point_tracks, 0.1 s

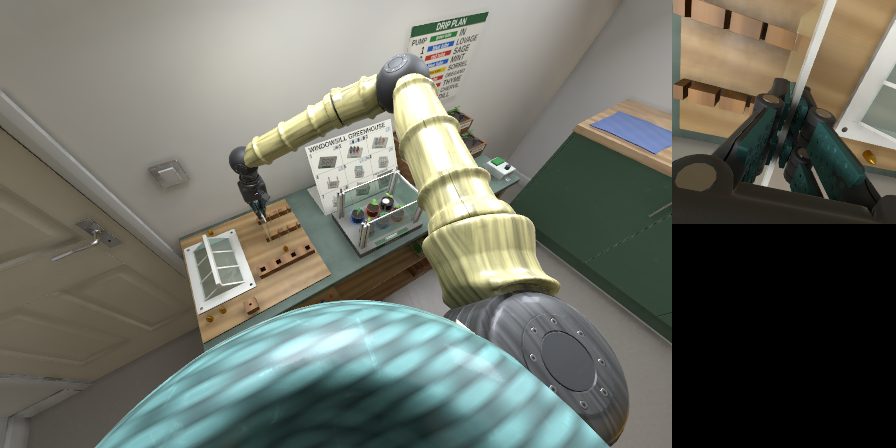R -290 -47 895, -5 63 78, -86 37 -35, 4. Base. Head -25 53. Camera 1668, 0 -60 -80
0: (251.7, 187.2, 0.802)
1: (261.8, 209.6, 0.900)
2: (255.8, 211.8, 0.891)
base: (0.000, 0.000, 0.000)
head: (-0.436, 0.926)

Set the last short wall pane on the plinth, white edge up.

0: (250.7, 184.2, 0.791)
1: (260.6, 207.3, 0.888)
2: (255.5, 209.2, 0.881)
head: (-0.433, 0.925)
